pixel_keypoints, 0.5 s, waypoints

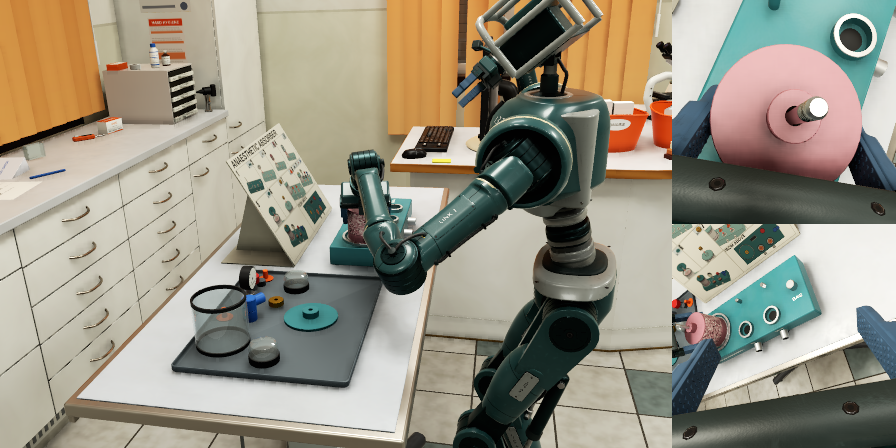R 345 -350 1804, -71 67 21, 33 5 94, 110. L 73 -16 1599, 5 55 84, 100 -3 -5, 89. Base. Camera 659, -4 -93 -35

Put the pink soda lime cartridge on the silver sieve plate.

R655264500619302500626318500 L528447500554488500503490500 B499500501
